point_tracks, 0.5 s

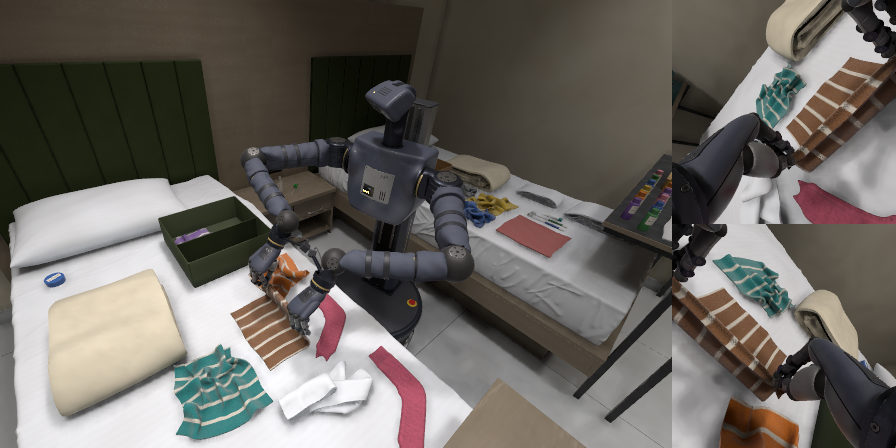R -233 192 1041, -12 76 64, -65 43 -63, 0, tips 15 43 124, 23 53 126, 5 54 124, -13 47 122, -28 49 110. L -96 292 912, 2 86 50, 86 -27 44, 0, tips 17 -39 125, 22 -53 126, 5 -50 126, -13 -47 122, -28 -49 110. Base. Camera 1437, 7 -83 -56
0: (263.7, 256.1, 0.964)
1: (266.9, 279.6, 1.047)
2: (262.1, 282.9, 1.034)
3: (0.015, 0.043, 0.124)
4: (0.023, 0.053, 0.126)
5: (0.005, 0.054, 0.124)
6: (-0.013, 0.047, 0.122)
7: (-0.028, 0.049, 0.110)
10: (298.4, 292.6, 0.852)
11: (304.8, 322.4, 0.917)
12: (298.5, 325.2, 0.908)
13: (0.017, -0.039, 0.125)
14: (0.022, -0.053, 0.126)
15: (0.005, -0.050, 0.126)
16: (-0.013, -0.047, 0.122)
17: (-0.028, -0.049, 0.110)
base: (0.000, 0.000, 0.000)

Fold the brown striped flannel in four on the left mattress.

0: (252.1, 266.2, 0.955)
1: (258.3, 287.8, 1.042)
2: (253.4, 291.4, 1.030)
3: (0.021, 0.083, 0.100)
4: (0.019, 0.027, 0.114)
5: (0.005, 0.044, 0.119)
7: (-0.028, 0.050, 0.110)
10: (285.0, 304.4, 0.843)
11: (295.1, 332.2, 0.911)
12: (288.8, 335.6, 0.903)
13: (0.021, -0.082, 0.100)
14: (0.018, -0.025, 0.112)
15: (0.005, -0.037, 0.119)
